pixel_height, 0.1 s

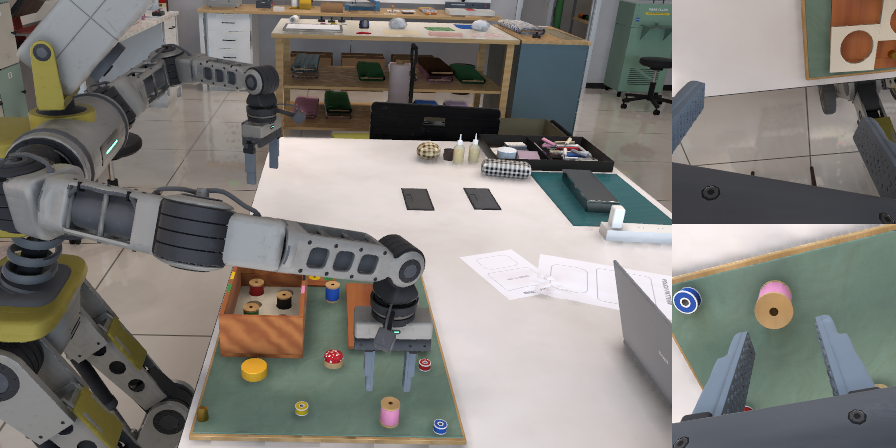R 97 613 784, 0 100 0, -100 0 -1, 46. L -155 490 1385, 0 100 0, -33 0 -95, 110. Base. Camera 693, 1 41 91, 100 -3 0

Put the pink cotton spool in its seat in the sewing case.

R393388076500500500500 L262170203 B500500500
